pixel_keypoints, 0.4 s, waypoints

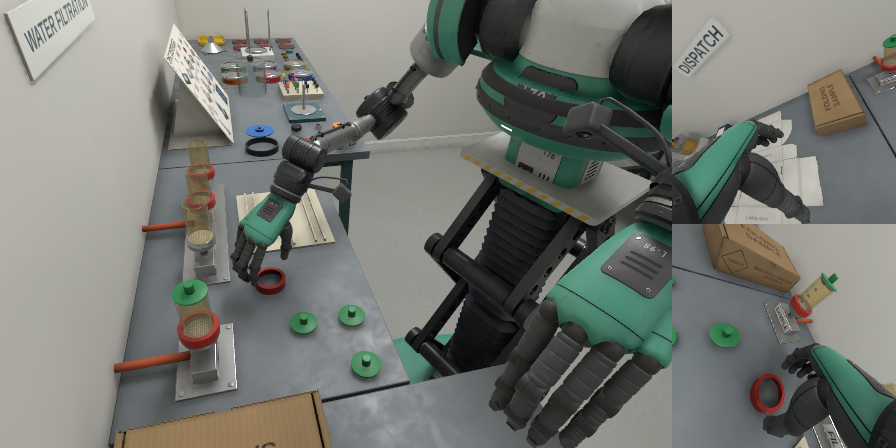R -127 79 786, -12 77 62, -58 46 -67, 72, tips 15 3 124, 21 90 125, 4 90 126, -13 91 122, -27 89 109. L 180 120 348, -4 80 59, 82 -31 48, 96, tips 15 12 123, 21 -106 124, 4 -106 125, -13 -107 122, -28 -104 102. Camera 585, 3 -80 -60

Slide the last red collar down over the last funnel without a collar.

R434508524448561519417597525t500500500i500499500m500500500r500500500l499503499 L774551500
